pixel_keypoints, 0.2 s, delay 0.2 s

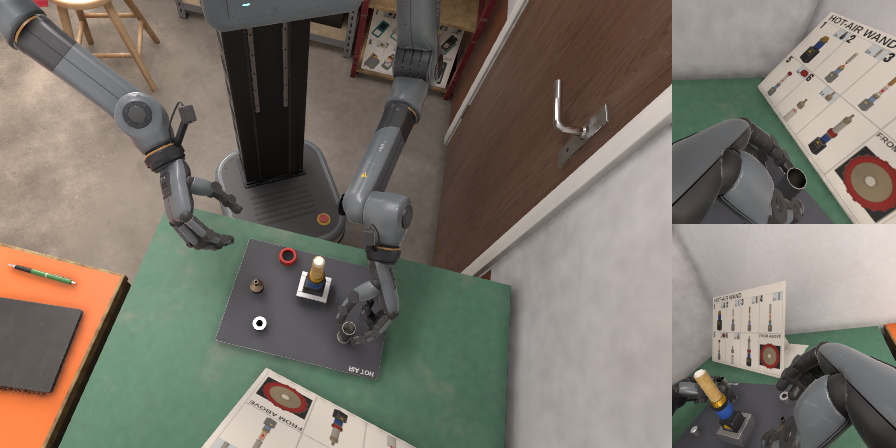R -188 -1 754, 71 43 55, -20 88 -43, 45, tips 17 16 124, 26 78 125, 6 77 125, -15 78 121. L 28 190 794, -71 68 20, -68 -73 7, 16, tips 17 -24 124, 25 -68 125, 6 -44 75, -13 -40 67. Camera 864, 10 -42 -90

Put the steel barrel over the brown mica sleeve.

Rt500500500i500500500r500500500 L562589500510646499518658501t500496499i500507499m500499499r500500500
